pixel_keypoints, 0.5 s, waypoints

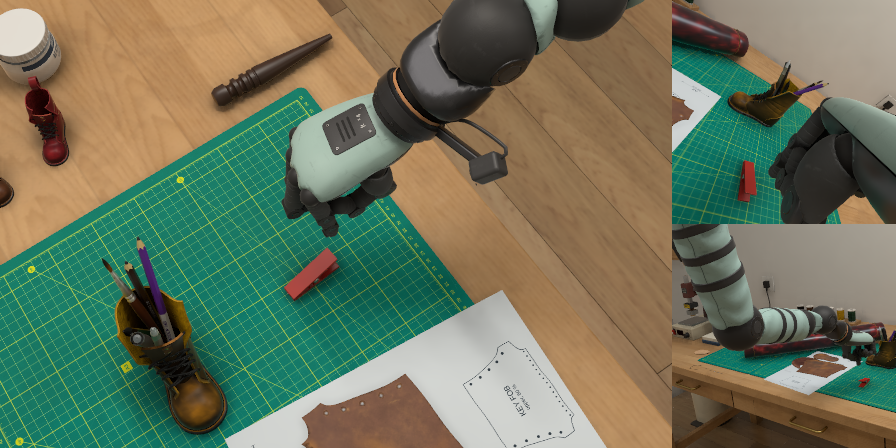R -7 -1 940, -12 49 86, -93 25 -27, 0, tips 21 44 80, 20 46 124, 5 44 75, -11 40 66, -27 38 60. Camera 938, -7 -42 -90

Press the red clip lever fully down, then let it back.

R547295431541419438520428438t500500500i500502500m500499500r500500500l500500500
